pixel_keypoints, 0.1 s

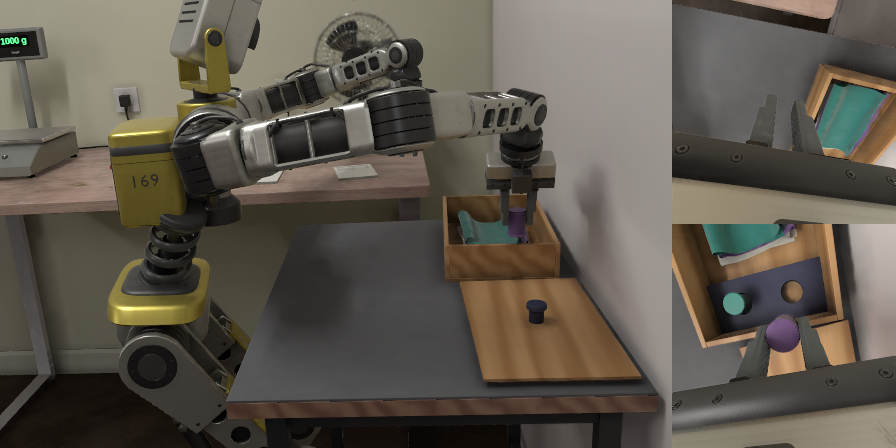R 320 -12 1239, 10 82 57, 99 -2 -15, 31. L 160 -162 1547, 7 95 29, 99 -2 -14, 18. Base. Camera 491, -7 -95 -29

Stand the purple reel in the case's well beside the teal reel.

R684403508668490507692489508 L569308500 B500500500
